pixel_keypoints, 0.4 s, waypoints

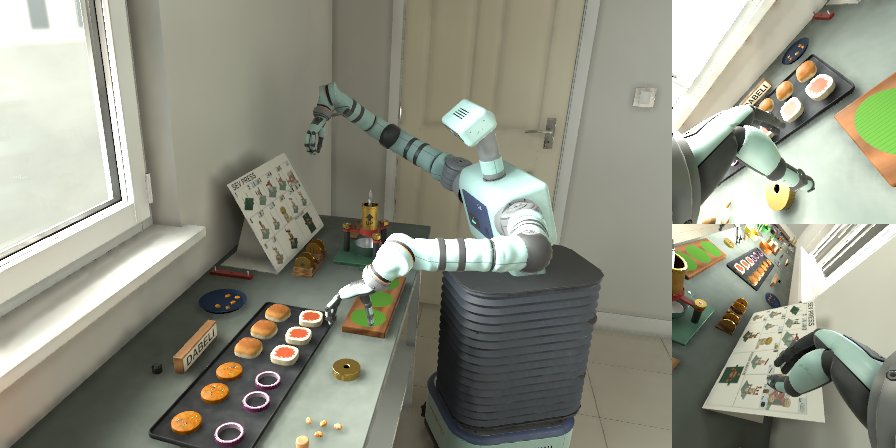R -69 -253 1884, -2 93 36, -57 29 -77, 13, tips 13 27 104, 18 53 105, 3 53 105. L 35 218 1247, -1 93 37, 99 6 -11, 76, tips 12 5 104, 18 -84 105, 3 -83 105. Base. Camera 1531, 1 -93 -36

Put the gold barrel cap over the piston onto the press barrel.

R479337500481388498477390502t500499500i500500500m500500500 L509619442529693447488692439t500499500i500500500m500500500 B500500500
